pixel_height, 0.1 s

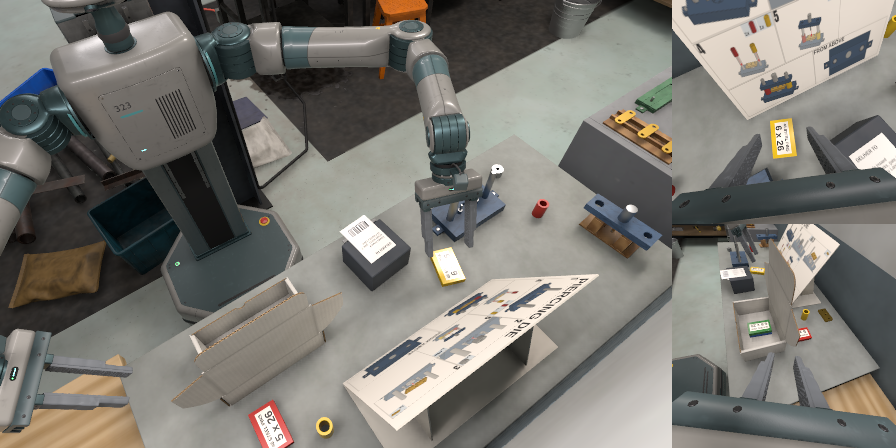R -386 692 170, 66 74 10, 15 0 -99, 36. L 210 811 493, 10 90 -42, -97 0 -24, 83. Base. Camera 905, -4 82 57, 100 5 0

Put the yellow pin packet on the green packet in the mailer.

R119386213 L451243090501501500500 B500500500
